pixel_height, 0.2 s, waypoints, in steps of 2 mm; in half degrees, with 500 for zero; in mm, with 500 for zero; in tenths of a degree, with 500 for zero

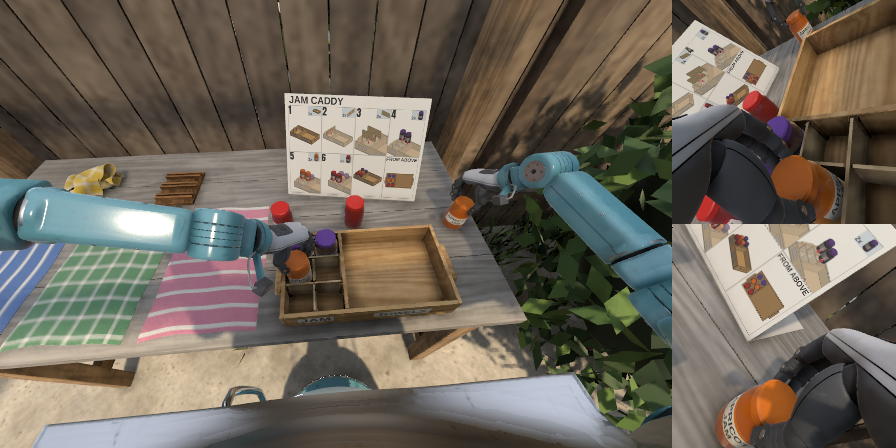R 357 505 457, 0 100 0, -37 0 93, 43, tips 16 15 125, 22 73 125, 5 73 125. L -87 477 261, 0 100 0, -66 0 -75, 43, tips 15 -15 124, 21 -74 125, 4 -73 125. Base. Camera 1396, 0 80 60, 100 0 0

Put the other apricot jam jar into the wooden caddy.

R462202445500500500486t503535491i498476492m500488496 L297261454500500500485t503463490i499524492m501513495 B500500500
